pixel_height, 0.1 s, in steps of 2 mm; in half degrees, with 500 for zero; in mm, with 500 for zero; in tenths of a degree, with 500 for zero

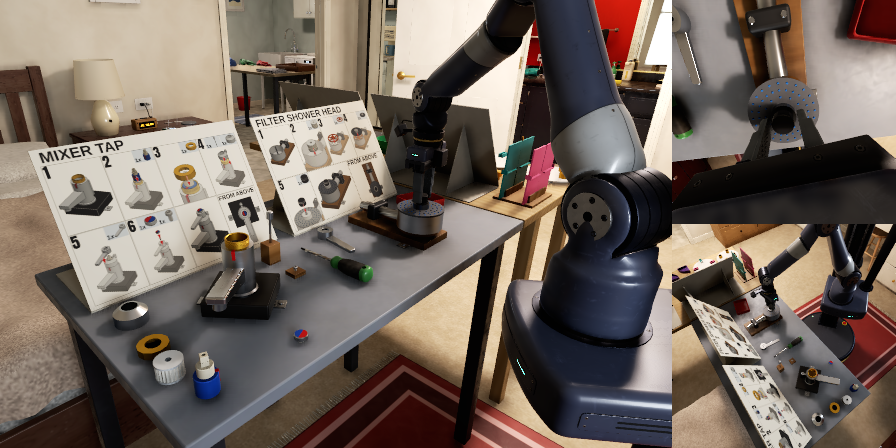R 204 361 999, -1 100 0, 58 1 81, 39. Base. Camera 1271, 0 40 92, 100 -1 0

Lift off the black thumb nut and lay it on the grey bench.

R421194456500500500481 B500500500
